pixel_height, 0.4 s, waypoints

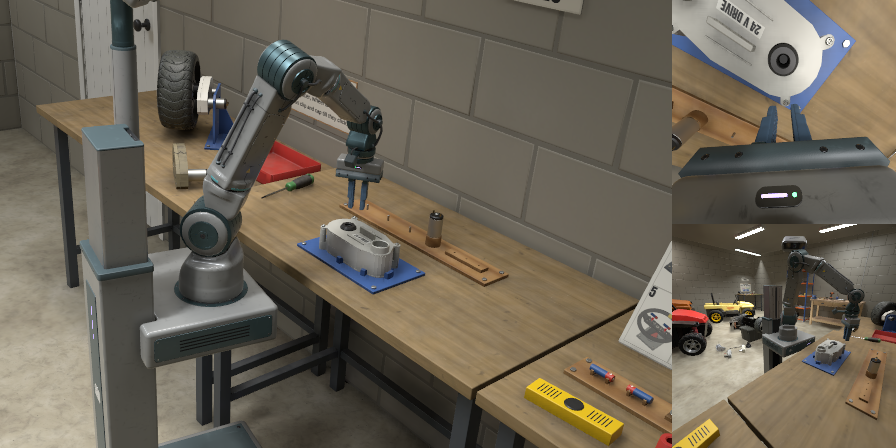R 108 779 1811, 0 100 0, -97 0 24, 18. Base. Camera 888, 3 42 91, 100 -7 0

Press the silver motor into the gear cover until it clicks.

R375194137500459500539 B500500500
